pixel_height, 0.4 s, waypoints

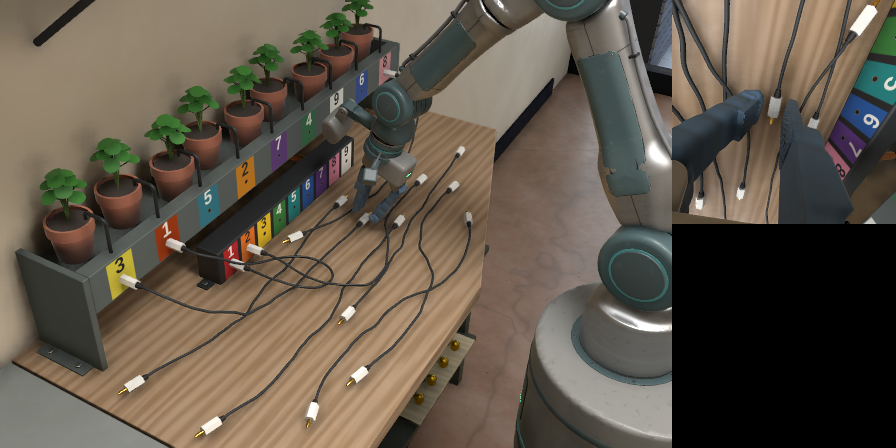R 53 842 1230, -23 96 17, -78 -29 55, 24. Base. Camera 886, 0 58 81, 100 -1 0

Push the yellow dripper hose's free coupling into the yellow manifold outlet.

R357217015500494500494 B500500500
